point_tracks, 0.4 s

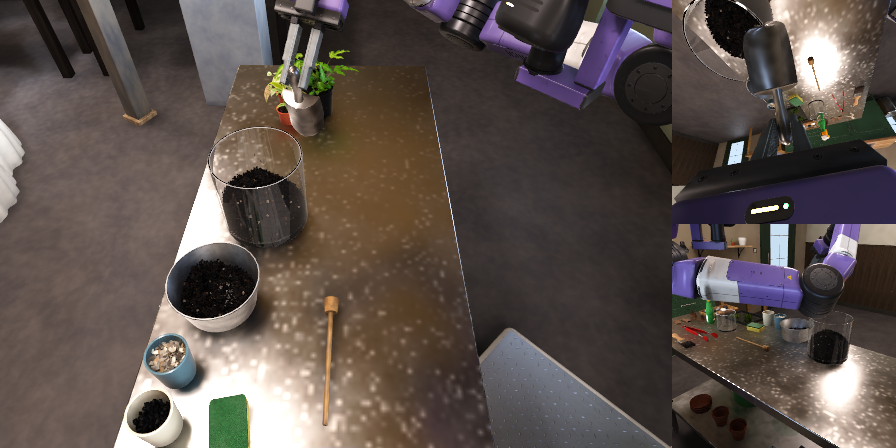R -71 -248 769, -26 95 19, 95 29 -13, 21. Camera 837, -1 -65 -76
0: (311.4, 6.0, 0.747)
1: (282.6, 75.6, 0.772)
2: (305.1, 81.5, 0.767)

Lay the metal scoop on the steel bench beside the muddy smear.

0: (337.0, 63.9, 0.745)
1: (327.0, 130.4, 0.816)
2: (337.6, 132.3, 0.812)
